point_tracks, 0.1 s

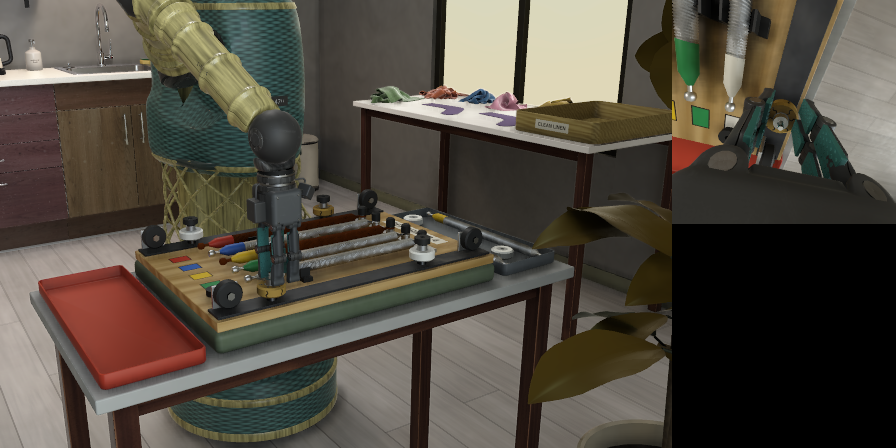R -99 78 1254, 0 95 30, 54 25 -81, 35. Base. Camera 556, -1 -96 -29
0: (275.8, 201.0, 1.218)
1: (270.2, 263.5, 1.276)
2: (285.3, 273.1, 1.232)
base: (0.000, 0.000, 0.000)

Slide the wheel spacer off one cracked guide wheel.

0: (275.9, 202.3, 1.219)
1: (270.5, 264.8, 1.277)
2: (285.5, 274.3, 1.232)
